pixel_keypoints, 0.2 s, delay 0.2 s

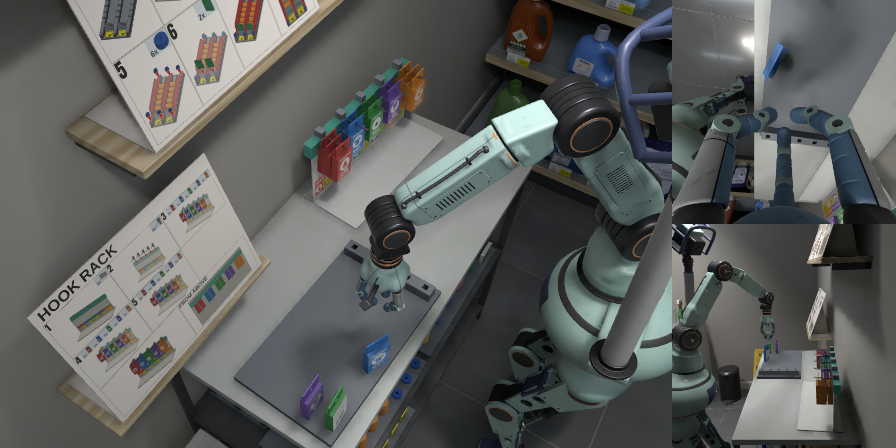R 94 152 1334, 0 61 79, -57 -65 51, 19, tips 0 -18 147, 15 8 146, -15 9 146. Base. Camera 2184, 0 -62 -79

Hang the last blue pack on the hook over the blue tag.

R552605504553661504543644502t500500500i500501500m500500500
